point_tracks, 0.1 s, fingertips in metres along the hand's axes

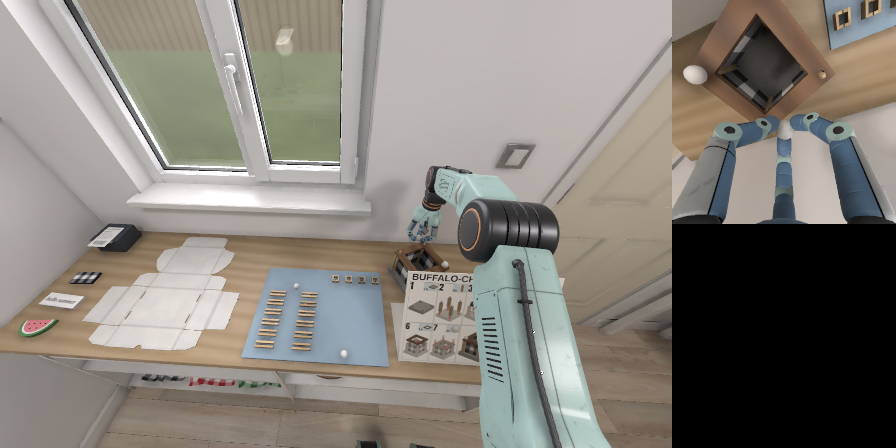R 310 49 837, -1 73 69, -60 -55 58, 16, tips 0 -15 146, 15 8 146, -14 8 145. Base. Camera 790, 0 -73 -69
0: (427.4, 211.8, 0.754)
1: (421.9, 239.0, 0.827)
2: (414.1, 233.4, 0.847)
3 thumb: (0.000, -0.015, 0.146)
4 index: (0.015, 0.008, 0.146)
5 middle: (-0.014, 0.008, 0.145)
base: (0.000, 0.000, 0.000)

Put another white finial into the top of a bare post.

0: (434.4, 212.2, 0.768)
1: (427.1, 237.8, 0.844)
2: (422.4, 234.5, 0.857)
3 thumb: (0.000, -0.003, 0.141)
4 index: (0.000, -0.001, 0.137)
5 middle: (0.000, 0.000, 0.138)
